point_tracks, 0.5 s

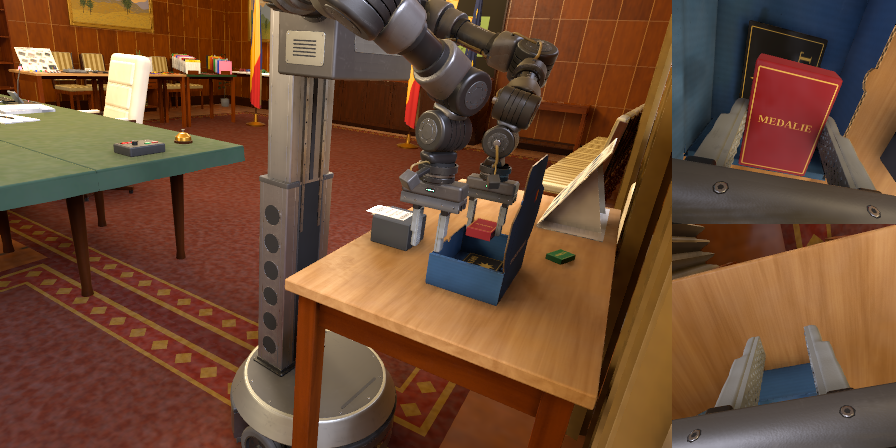R 173 33 861, -7 94 34, -85 -23 48, 35. L 357 8 1095, -7 94 34, -84 -24 49, 58. Base. Camera 469, 7 -94 -35
0: (435.1, 179.2, 0.820)
1: (440.0, 244.4, 0.847)
2: (412.5, 237.0, 0.874)
10: (492.3, 177.9, 1.054)
11: (467.3, 222.4, 1.114)
12: (499.5, 230.2, 1.076)
base: (0.000, 0.000, 0.000)

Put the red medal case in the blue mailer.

0: (435.0, 179.4, 0.819)
1: (439.9, 244.6, 0.847)
2: (412.5, 237.2, 0.873)
10: (489.5, 208.8, 1.078)
11: (465.9, 251.0, 1.137)
12: (495.7, 259.1, 1.101)
